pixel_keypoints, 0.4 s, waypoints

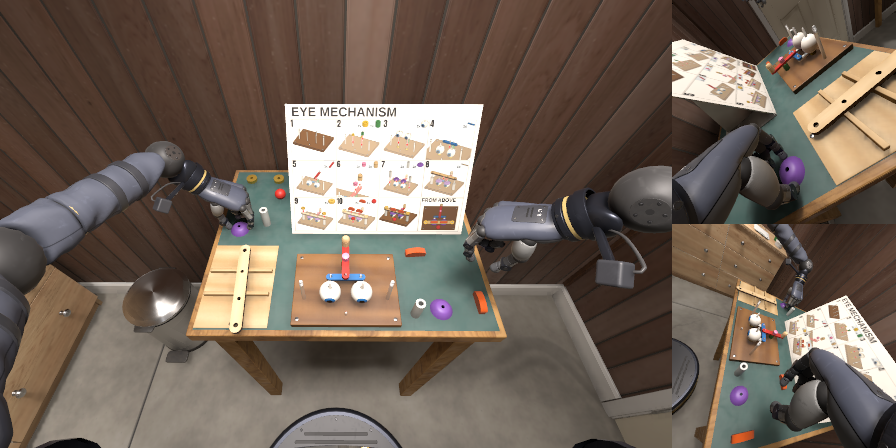R 249 62 508, 0 61 79, -87 -39 31, 13, tips 15 27 124, 15 67 126, 6 43 74, -10 40 66, -21 39 60. L -242 3 753, 0 62 79, -100 -1 0, 22, tips 15 -21 125, 15 -71 126, 6 -44 74, -10 -40 66, -21 -39 59. Base. Head 0 52. Camera 1472, 0 -61 -79

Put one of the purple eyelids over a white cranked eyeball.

R679486500658560498635546502t500500500i500500500m500500500r500500499l500500500 L386450500396500500405500500t500496499i501504499m500500497r500500498l500500499 B500500500 E500500
